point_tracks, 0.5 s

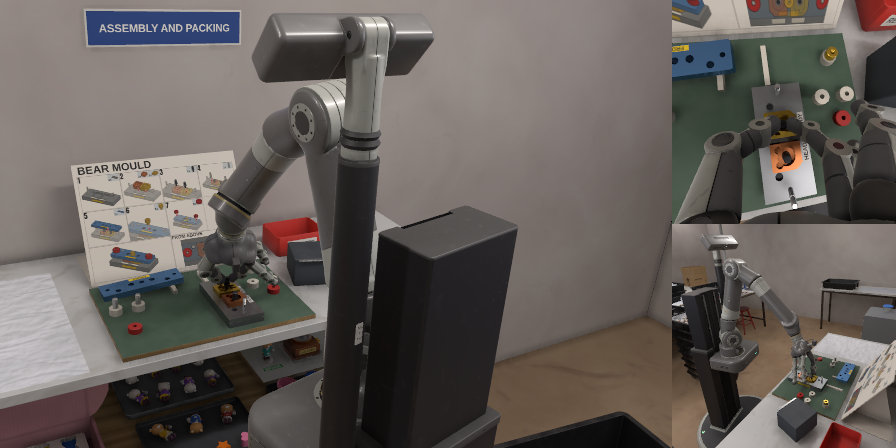R -251 121 1598, -17 58 80, 95 -13 30, 5, tips 0 -16 175, 30 95 176, 0 12 177, -30 105 172. Base. Camera 812, 6 -92 -38
0: (229.3, 246.4, 1.502)
1: (221.1, 276.0, 1.594)
2: (232.0, 274.4, 1.602)
3: (0.000, -0.016, 0.175)
4: (0.030, 0.095, 0.176)
5: (0.000, 0.012, 0.177)
6: (-0.030, 0.105, 0.172)
base: (0.000, 0.000, 0.000)

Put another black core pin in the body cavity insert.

0: (229.1, 249.3, 1.505)
1: (222.1, 278.5, 1.597)
2: (230.7, 277.2, 1.603)
3: (0.000, 0.003, 0.167)
5: (0.000, -0.016, 0.162)
6: (-0.030, 0.108, 0.170)
